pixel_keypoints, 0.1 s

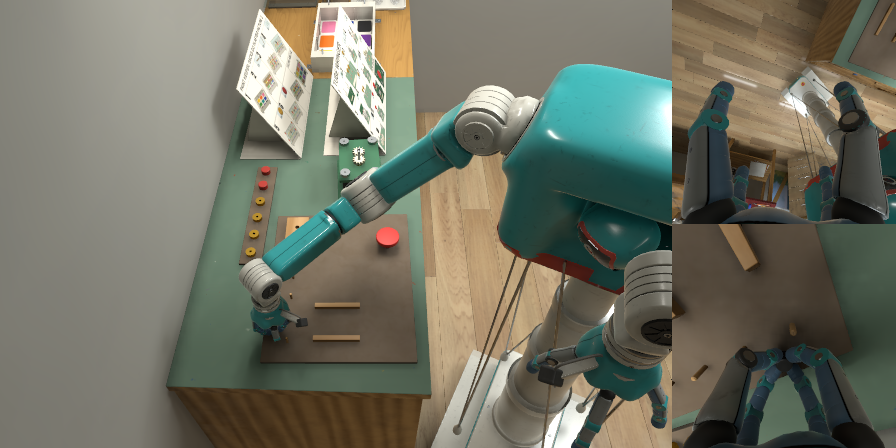R -144 248 1284, 5 62 78, -96 25 -13, 11, tips 0 -11 123, 12 0 122, 0 13 123, -13 0 123. L 313 204 662, 6 63 77, -87 -34 35, 126, tips 0 73 123, 73 0 123, 0 -73 123, -73 0 123. Base. Camera 1165, -6 -63 -77

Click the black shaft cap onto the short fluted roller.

R430613495442651495434654496t500511494i485500491m500483490r517500491 L790681500 B500500500
